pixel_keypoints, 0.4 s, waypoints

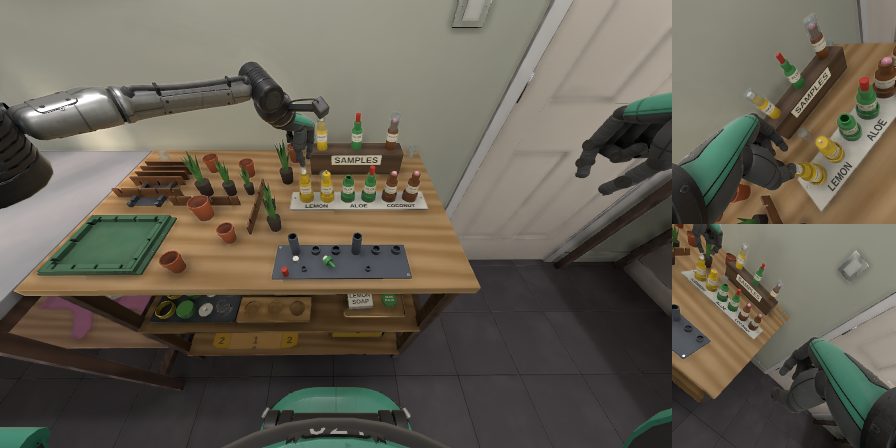R 370 -67 316, 0 66 75, -18 -74 65, 10, tips 15 29 125, 15 65 125, 6 43 74, -10 40 66, -21 39 59. L -80 -174 591, -1 66 75, -33 71 -63, 11, tips 15 -29 124, 15 -65 125, 7 -43 74, -10 -40 66, -22 -39 59. Base. Head 0 42. Camera 464, 0 -66 -75

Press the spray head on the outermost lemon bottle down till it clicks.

R858283499768436504751420495t500500500i500499500m500500500r499500500l500500500 L465332509467404514473398501t500501500i500500500m500500500r500500500l500500500 B500500500
